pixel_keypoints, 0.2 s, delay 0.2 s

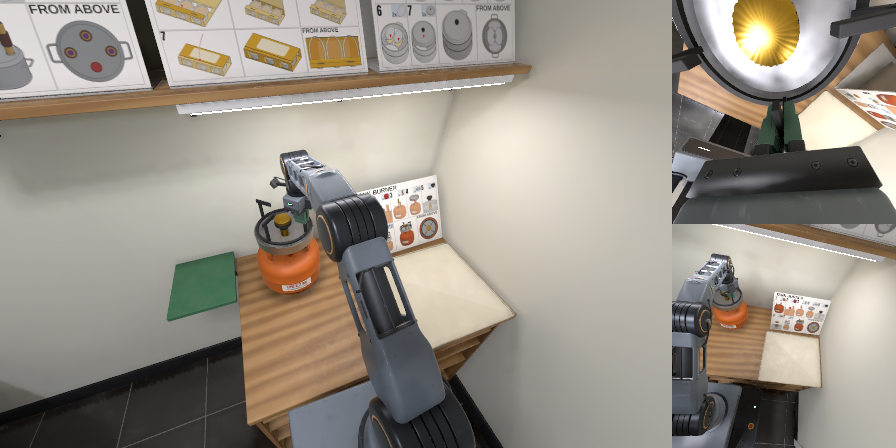R -110 -20 798, 0 75 66, 41 -60 69, 6. Base. Camera 842, 0 -75 -66

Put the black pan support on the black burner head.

R463453521465500525467496516 B500500500
